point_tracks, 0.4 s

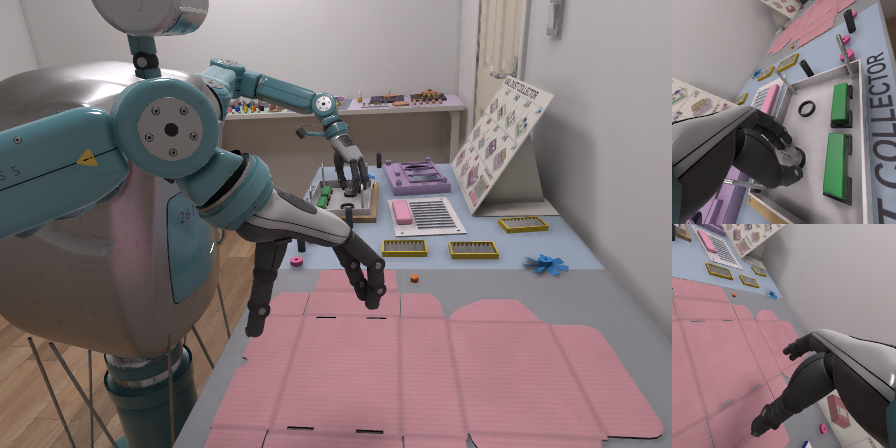R -22 83 456, 6 92 39, 92 -20 34, 96, tips 15 -12 123, 23 105 124, 6 106 125. L 38 -96 1225, 7 92 38, -62 -25 74, 36, tips 15 -21 124, 24 -73 125, 6 -72 125. Base. Camera 418, -6 -92 -39
0: (301.9, 191.9, 0.410)
1: (254.9, 323.7, 0.437)
2: (365.6, 292.4, 0.476)
3: (0.015, -0.012, 0.123)
4: (0.023, 0.105, 0.124)
5: (0.006, 0.106, 0.125)
10: (346.6, 141.4, 1.180)
11: (342.6, 184.4, 1.246)
12: (356.3, 188.6, 1.204)
13: (0.015, -0.021, 0.124)
14: (0.024, -0.073, 0.125)
15: (0.006, -0.072, 0.125)
base: (0.000, 0.000, 0.000)

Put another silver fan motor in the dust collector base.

0: (397.8, 222.0, 0.397)
1: (353.0, 345.6, 0.437)
2: (442.1, 329.6, 0.451)
3: (0.015, 0.006, 0.124)
4: (0.024, 0.087, 0.126)
5: (0.006, 0.090, 0.125)
10: (346.9, 116.4, 1.140)
11: (342.7, 162.3, 1.206)
12: (356.9, 165.8, 1.164)
13: (0.015, -0.022, 0.124)
